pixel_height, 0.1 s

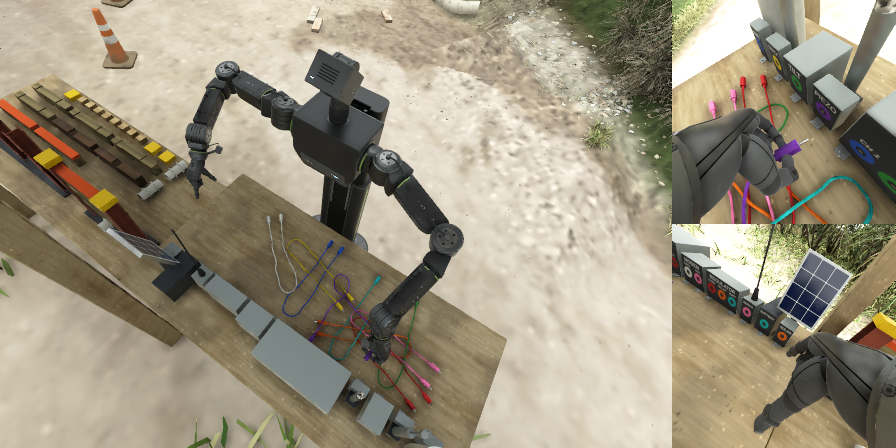R -408 1011 757, 23 97 -12, -47 0 -88, 61, tips 13 -11 103, 13 89 104, 5 37 63, -8 34 56, -18 32 50. L 206 1112 184, -46 89 -1, -72 -37 59, 3, tips 15 -27 90, 15 -48 91, 6 -38 53, -8 -35 47, -18 -35 43. Base. Camera 1182, 8 85 52, 100 -9 0

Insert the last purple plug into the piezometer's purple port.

R205187172500500500499t500500500i500500500m500500500r500499500l500500500 L369365045501488501497t502478487i505521484m500500500r500500500l500500500 B500500500
